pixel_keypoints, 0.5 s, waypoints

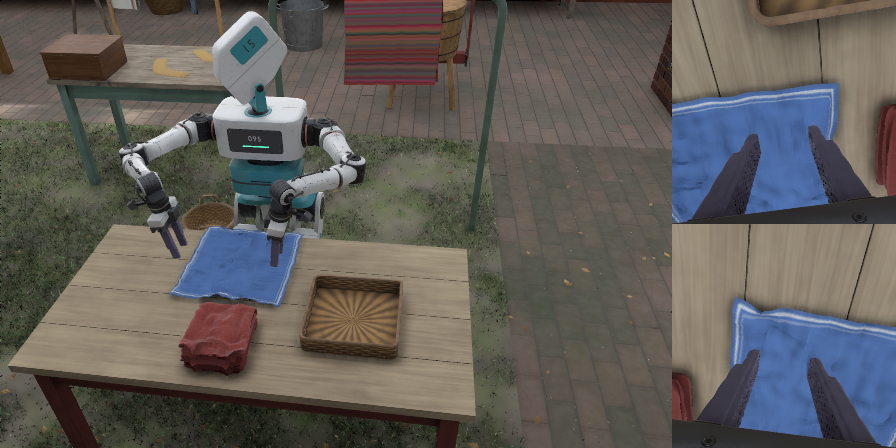R -516 81 1882, 19 79 59, 15 -61 78, 53. L -191 104 1836, -13 76 63, -15 62 -77, 53. Base. Camera 2106, -3 -80 -60

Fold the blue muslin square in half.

R331528496339579500346559496 L436542497434593499438572495 B500500500
